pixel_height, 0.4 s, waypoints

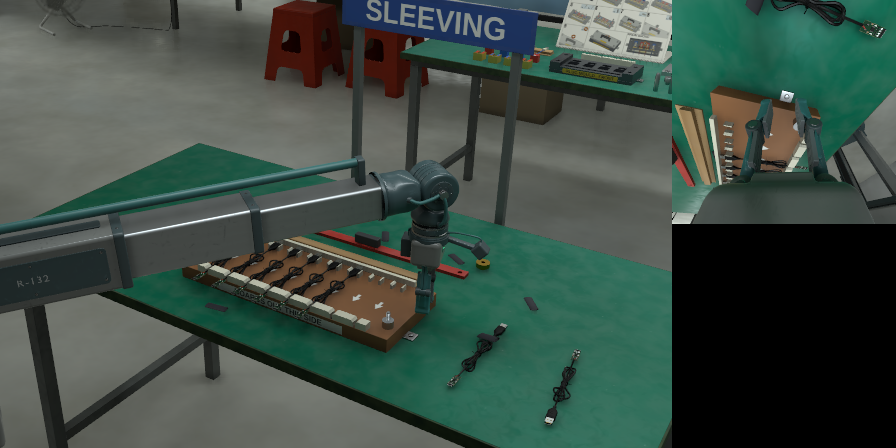R 169 821 1329, -1 100 0, -27 0 -96, 30. Base. Camera 903, 0 45 89, 100 -1 0

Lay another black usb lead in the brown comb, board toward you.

R501326074499610500500 B500500500
